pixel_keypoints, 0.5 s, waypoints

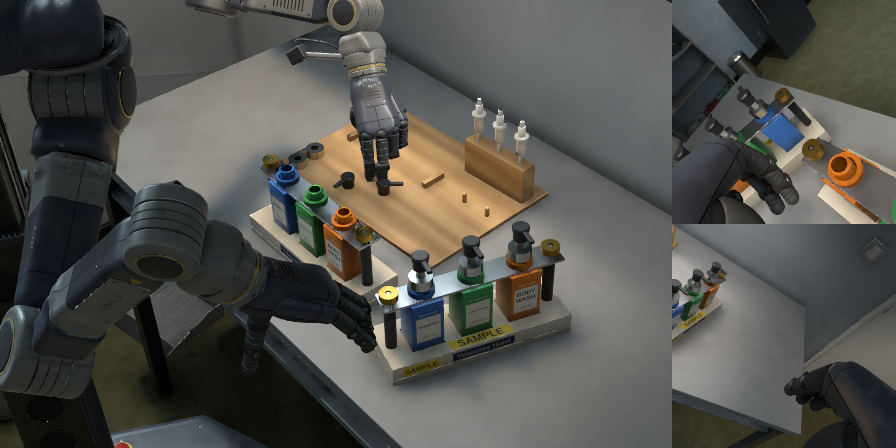R -34 126 1084, 7 77 63, 92 -29 26, 96, tips 15 -12 123, 21 106 124, 4 106 125, -13 107 122, -28 104 102. L 55 -91 1644, 7 78 62, -23 -60 77, 25, tips 15 -26 124, 24 -66 125, 6 -66 125, -10 -41 66, -21 -39 60. Base. Camera 1160, -7 -77 -63

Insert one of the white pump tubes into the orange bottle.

R455550500 L582253542575343536594355544t500498500i500500500m500501501r500500501l500500500 B500500500
